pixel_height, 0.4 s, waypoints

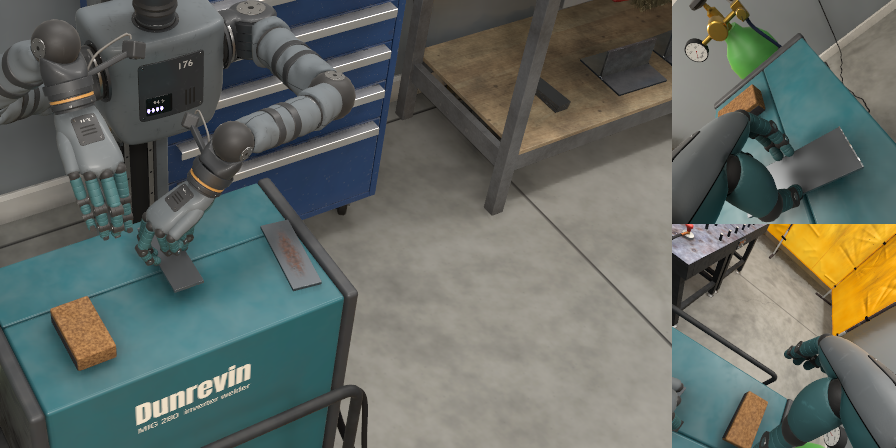R -216 1084 1117, 0 100 0, 52 0 -86, 96, tips 15 -12 123, 21 106 124, 4 106 125, -13 107 122, -28 104 102. L -147 1300 1235, 0 100 0, 83 -1 55, 33, tips 14 -22 124, 24 -69 125, 7 -72 125, -11 -43 56, -22 -42 51. Camera 1339, 7 70 71, 100 -9 0

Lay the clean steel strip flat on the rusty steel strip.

R105197256500500500500 L210231069499504501485t503475493i499511497m499512496r500500500l500500500
